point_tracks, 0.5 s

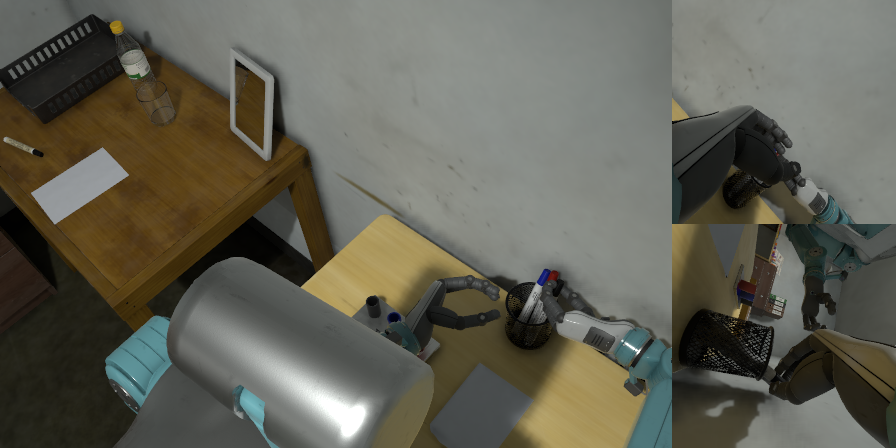R 380 117 1108, -14 -59 80, -97 -9 -24, 10, tips 15 33 125, 21 58 126, 4 58 125. L 243 124 1014, 98 -2 -19, -10 79 -60, 24, tips 15 -27 124, 21 -66 125, 4 -66 125. Base. Camera 1836, -16 -61 -78
0: (588.3, 342.5, 1.013)
1: (564.2, 291.7, 1.112)
2: (548.7, 290.5, 1.105)
3: (0.015, 0.033, 0.125)
4: (0.021, 0.058, 0.126)
5: (0.004, 0.058, 0.125)
10: (412.9, 301.7, 1.037)
11: (490.4, 314.3, 1.001)
12: (489.2, 290.3, 1.028)
13: (0.015, -0.027, 0.124)
14: (0.021, -0.066, 0.125)
15: (0.004, -0.066, 0.125)
base: (0.000, 0.000, 0.000)

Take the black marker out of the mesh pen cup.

0: (583.9, 332.9, 0.979)
1: (562.9, 279.1, 1.075)
2: (551.8, 278.1, 1.071)
3: (0.016, 0.047, 0.121)
4: (0.020, 0.048, 0.123)
5: (0.004, 0.054, 0.123)
10: (412.9, 301.7, 1.037)
11: (490.4, 314.4, 1.001)
12: (489.2, 290.3, 1.028)
13: (0.015, -0.027, 0.125)
14: (0.021, -0.066, 0.126)
